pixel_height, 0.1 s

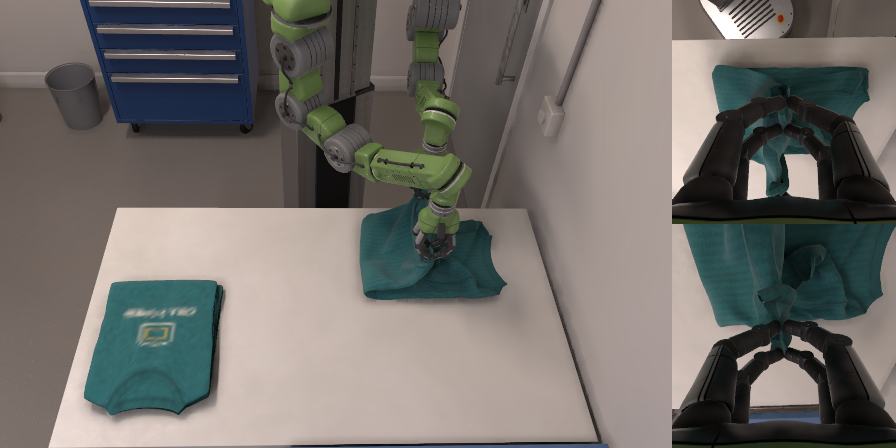R 270 1170 956, 0 100 0, 100 0 -2, 0, tips 18 -9 144, 18 6 144, -18 7 143, -18 -8 143. L 273 1170 1157, 0 100 0, 100 0 -1, 0, tips 19 9 145, 18 -5 143, -18 -8 144, -18 8 143. Base. Camera 1336, 2 75 66, 100 -3 0

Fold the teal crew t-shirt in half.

R430248166500500500500t500529481i500461470m500461470r500539471 L424190166500500500500t500470480i500537471m500540470r500460470 B500499500
